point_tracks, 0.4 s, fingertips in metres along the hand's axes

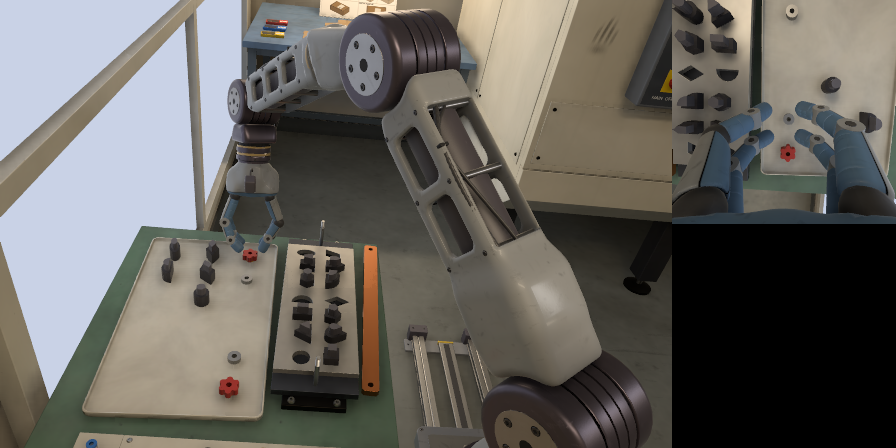R -156 33 988, -6 97 25, -99 -3 -12, 25, tips 18 -20 147, 18 21 147, -18 20 146, -18 -21 146. Base. Camera 1518, 10 -82 -56
0: (252.1, 176.3, 0.958)
1: (262.8, 241.1, 0.991)
2: (238.1, 240.4, 0.985)
3 thumb: (0.018, -0.020, 0.147)
4 index: (0.018, 0.021, 0.147)
5 middle: (-0.018, 0.020, 0.146)
6 ring: (-0.018, -0.021, 0.146)
base: (0.000, 0.000, 0.000)

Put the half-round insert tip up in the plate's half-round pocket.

0: (192.5, 175.8, 0.938)
1: (207.1, 240.4, 0.978)
2: (181.3, 240.7, 0.970)
3 thumb: (0.018, -0.021, 0.147)
5 middle: (-0.018, 0.021, 0.147)
6 ring: (-0.018, -0.021, 0.147)
